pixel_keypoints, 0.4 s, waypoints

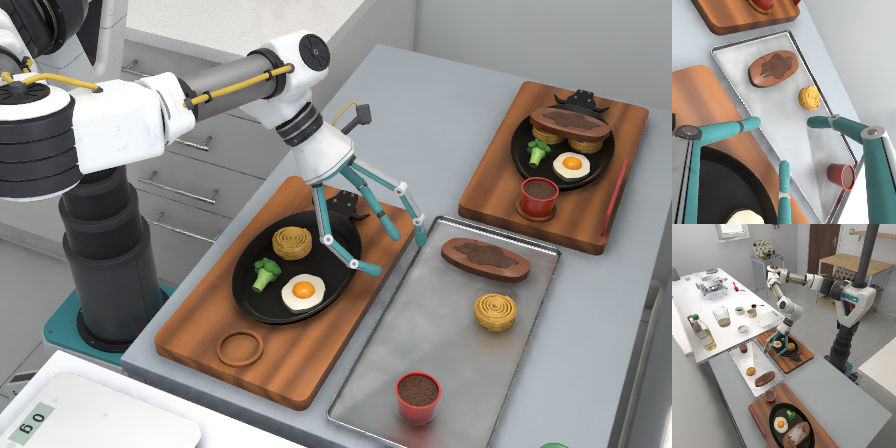R 83 31 1214, 60 74 31, -1 39 -92, 71, tips 0 -42 200, 36 21 199, -36 22 200. Base. Camera 1763, 0 -75 -67

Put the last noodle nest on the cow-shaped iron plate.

R610519455653572471686611466t500500500i500500500m500500500 B500500500
